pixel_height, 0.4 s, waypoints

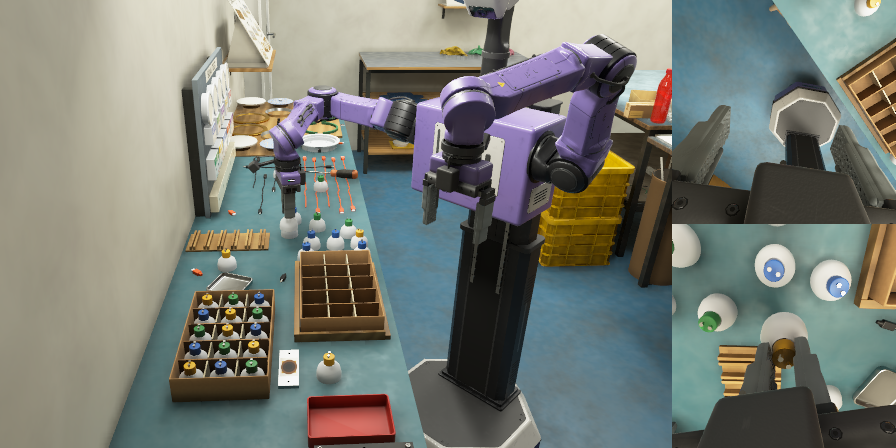R -123 657 1417, 0 100 0, 28 0 -96, 21. L 209 439 893, 0 100 0, -70 0 71, 94. Base. Camera 778, 0 44 90, 100 -1 0

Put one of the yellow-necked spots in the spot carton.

R313228135501448500496 L453225338 B500500500
